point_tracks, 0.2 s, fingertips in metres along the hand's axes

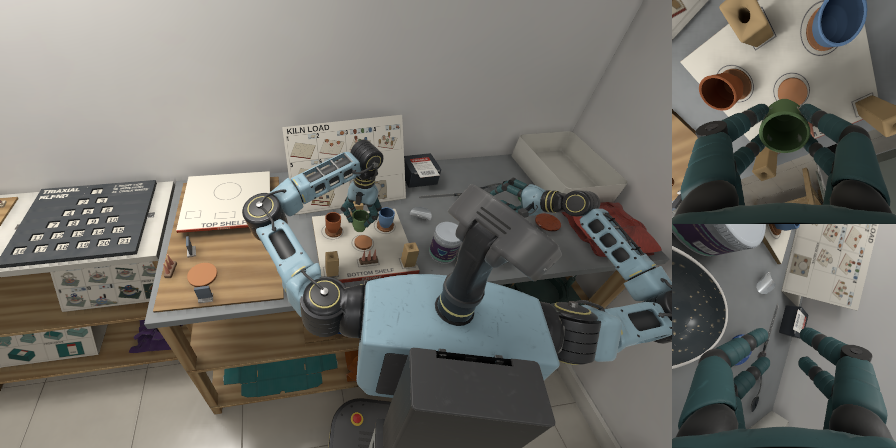R 492 -78 1114, -59 -12 80, -32 -88 -37, 32, tips 18 -24 131, 19 24 131, -19 25 131, -19 -24 131. L 74 -21 1116, -3 70 71, 94 26 -23, 30, tips 19 23 130, 19 -23 130, -19 -24 131, -19 25 131. Base. Camera 918, 2 -70 -72
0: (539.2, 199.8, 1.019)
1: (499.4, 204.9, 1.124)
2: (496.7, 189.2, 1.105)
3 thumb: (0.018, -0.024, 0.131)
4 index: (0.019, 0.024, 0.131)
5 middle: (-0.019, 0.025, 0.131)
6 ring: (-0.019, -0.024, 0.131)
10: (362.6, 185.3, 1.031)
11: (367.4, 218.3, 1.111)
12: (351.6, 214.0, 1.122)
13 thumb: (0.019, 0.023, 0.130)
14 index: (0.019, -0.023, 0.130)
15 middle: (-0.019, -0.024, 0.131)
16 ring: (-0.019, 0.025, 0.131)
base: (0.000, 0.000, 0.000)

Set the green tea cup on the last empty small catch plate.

0: (539.3, 199.9, 1.019)
1: (499.5, 204.8, 1.124)
2: (496.8, 189.3, 1.105)
10: (367.2, 196.1, 1.059)
11: (369.4, 226.7, 1.141)
12: (358.6, 223.7, 1.149)
13 thumb: (0.019, 0.017, 0.129)
14 index: (0.019, -0.012, 0.127)
15 middle: (-0.019, -0.011, 0.127)
16 ring: (-0.019, 0.011, 0.127)
